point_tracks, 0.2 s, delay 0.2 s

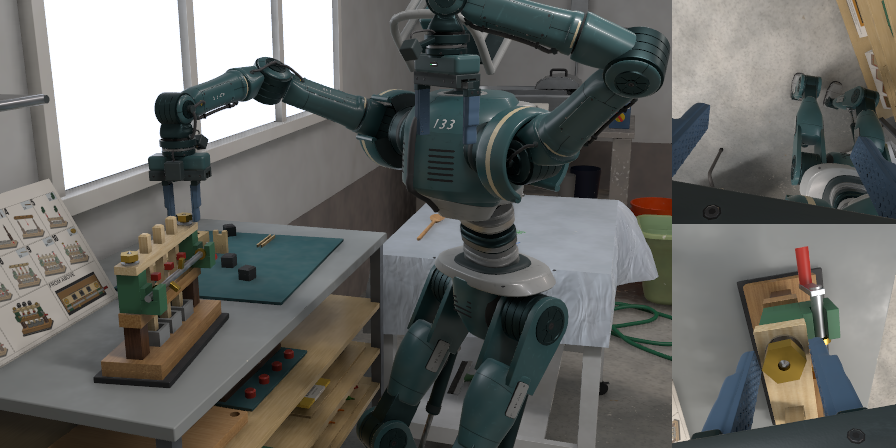R -299 -17 1568, 3 97 25, 99 0 -13, 39. L 174 -147 1271, 2 97 26, -50 -22 84, 110. Base. Camera 613, -2 -97 -26
0: (177.9, 153.8, 1.537)
1: (168.4, 214.1, 1.572)
2: (197.4, 214.1, 1.564)
10: (445.5, 53.8, 1.240)
11: (420.5, 126.0, 1.325)
12: (470.5, 135.7, 1.216)
base: (0.000, 0.000, 0.000)

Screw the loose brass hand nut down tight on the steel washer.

0: (177.8, 153.8, 1.537)
1: (167.7, 215.8, 1.559)
2: (197.8, 212.5, 1.577)
10: (445.5, 54.0, 1.239)
11: (420.6, 126.2, 1.325)
12: (470.6, 135.9, 1.216)
